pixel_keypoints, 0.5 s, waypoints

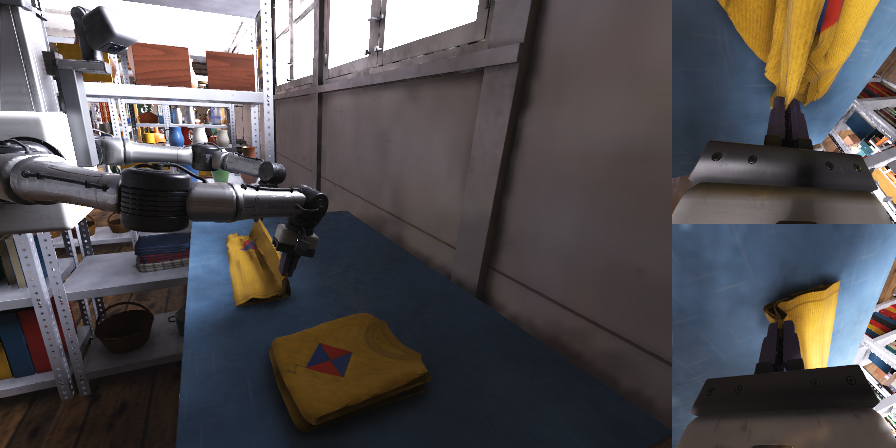R -123 111 805, -33 93 18, -87 -22 -44, 5. L -281 -20 1182, -33 93 18, -87 -23 -44, 4. Base. Camera 437, 3 -95 -31

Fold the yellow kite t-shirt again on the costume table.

R479510528466577523455572519 L443454519429497517432499513
